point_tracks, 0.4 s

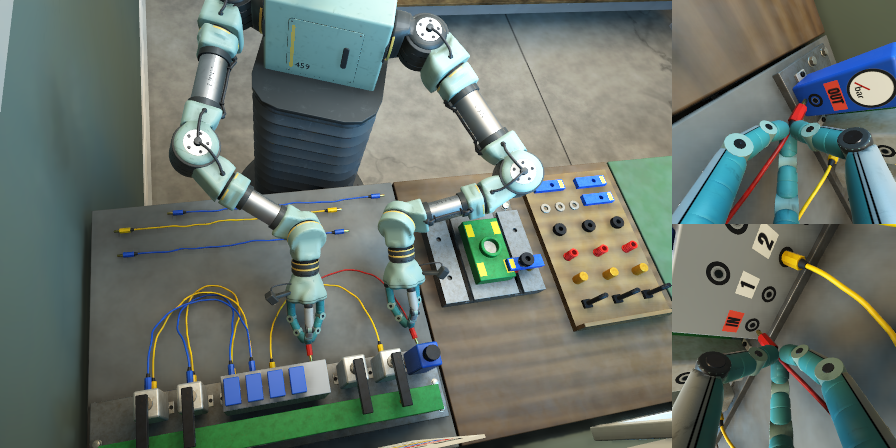R -65 249 1087, 1 97 24, -18 -23 96, 3, tips 0 -14 145, 6 0 148, -8 0 148. L 168 225 1140, 12 97 22, 25 18 -95, 2, tips 0 15 145, 6 1 148, -6 1 148. Base. Camera 1134, 13 -42 -90
0: (304.8, 284.1, 1.059)
1: (306.7, 337.1, 1.076)
2: (305.4, 332.4, 1.099)
3: (0.000, -0.014, 0.145)
4: (0.006, 0.000, 0.148)
5: (-0.008, 0.000, 0.148)
10: (402.1, 270.4, 1.114)
11: (408.6, 320.7, 1.129)
12: (404.9, 317.2, 1.150)
13: (0.000, 0.015, 0.145)
14: (0.006, 0.001, 0.148)
15: (-0.006, 0.001, 0.148)
base: (0.000, 0.000, 0.000)

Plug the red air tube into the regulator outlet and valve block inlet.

0: (303.6, 285.7, 1.055)
1: (305.7, 338.9, 1.072)
2: (304.5, 334.5, 1.093)
3: (0.000, -0.013, 0.144)
4: (-0.006, -0.004, 0.141)
5: (0.004, -0.003, 0.142)
10: (404.4, 269.5, 1.116)
11: (409.1, 320.7, 1.126)
12: (405.5, 317.3, 1.148)
13: (0.000, 0.014, 0.144)
14: (-0.006, 0.004, 0.142)
15: (0.007, 0.005, 0.142)
